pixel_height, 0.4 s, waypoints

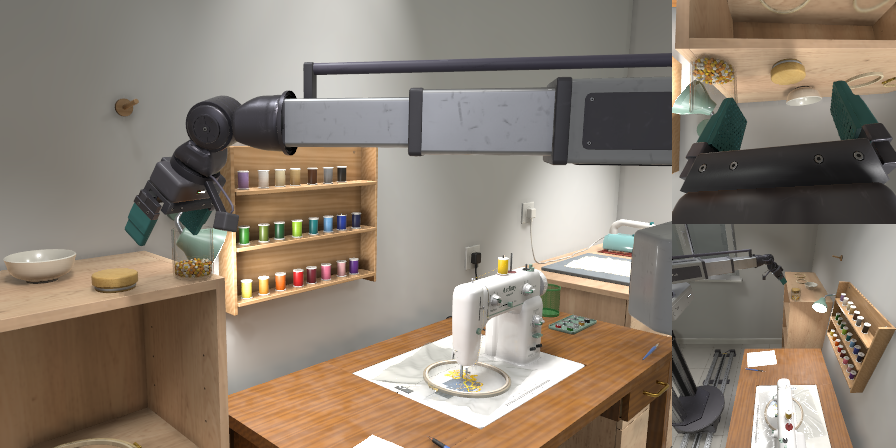R -252 131 837, -50 81 30, -51 0 -86, 94. Base. Camera 602, 0 15 99, 100 0 0

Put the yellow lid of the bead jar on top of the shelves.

done
